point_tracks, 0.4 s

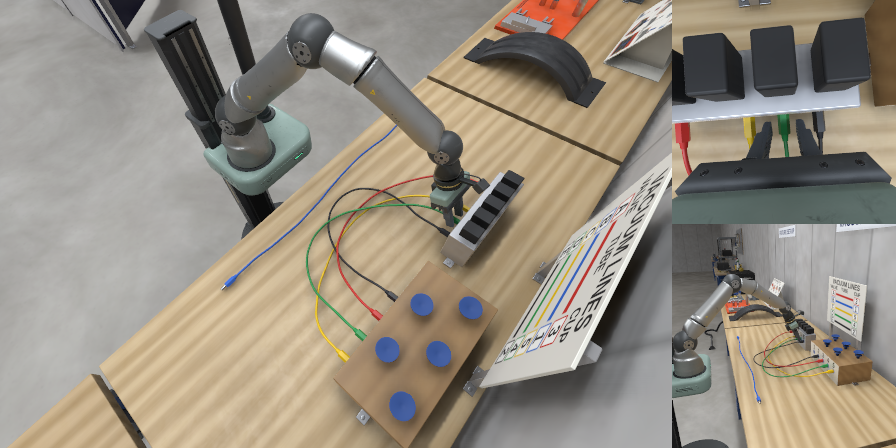R 319 -18 869, 34 68 65, -67 66 -34, 34. Base. Camera 822, -6 -51 -86
0: (448.6, 182.2, 0.791)
1: (458.6, 209.7, 0.878)
2: (447.9, 222.7, 0.860)
base: (0.000, 0.000, 0.000)

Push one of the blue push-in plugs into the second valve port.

0: (435.0, 161.2, 0.778)
1: (446.1, 188.6, 0.870)
2: (438.0, 202.8, 0.849)
